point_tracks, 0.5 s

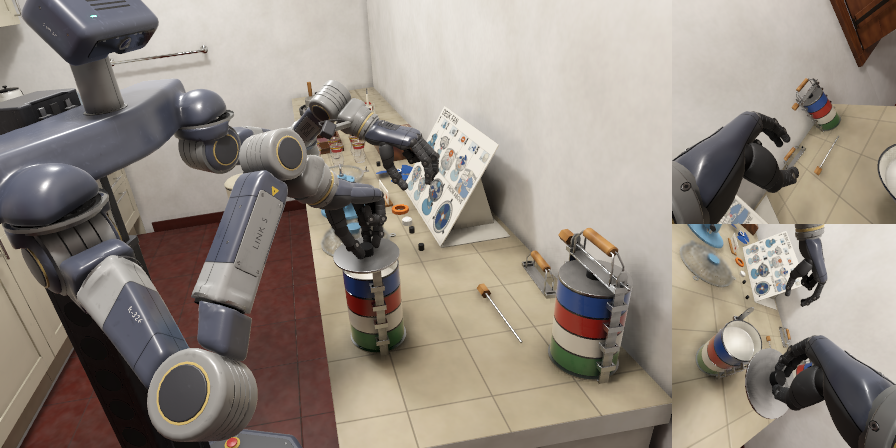R 47 34 780, 36 87 35, 59 -50 63, 18, tips 14 30 124, 25 64 126, 6 63 125, -10 42 56, -22 42 51. L 160 -88 961, 42 86 29, -81 21 55, 40, tips 15 -19 124, 24 -74 125, 7 -74 125, -10 -40 66, -21 -39 60. Base. Camera 1471, -12 -88 -46
0: (338.1, 177.7, 0.738)
1: (357.4, 250.1, 0.768)
2: (370.4, 237.7, 0.792)
3: (0.014, 0.030, 0.124)
4: (0.025, 0.064, 0.126)
5: (0.006, 0.063, 0.125)
6: (-0.010, 0.042, 0.056)
7: (-0.022, 0.042, 0.051)
10: (391.7, 124.4, 0.927)
11: (401.6, 183.1, 0.977)
12: (428.3, 175.4, 0.944)
13: (0.015, -0.019, 0.124)
14: (0.024, -0.074, 0.125)
15: (0.007, -0.074, 0.125)
16: (-0.010, -0.040, 0.066)
17: (-0.021, -0.039, 0.060)
base: (0.000, 0.000, 0.000)

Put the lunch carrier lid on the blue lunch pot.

0: (339.9, 159.2, 0.827)
1: (359.5, 222.4, 0.863)
2: (366.6, 216.1, 0.877)
3: (0.016, 0.044, 0.120)
4: (0.023, 0.056, 0.123)
5: (0.006, 0.056, 0.123)
6: (-0.011, 0.042, 0.056)
7: (-0.021, 0.041, 0.051)
10: (391.7, 124.4, 0.927)
11: (401.6, 183.1, 0.978)
12: (428.4, 175.3, 0.945)
13: (0.015, -0.020, 0.124)
16: (-0.010, -0.040, 0.065)
17: (-0.021, -0.039, 0.059)
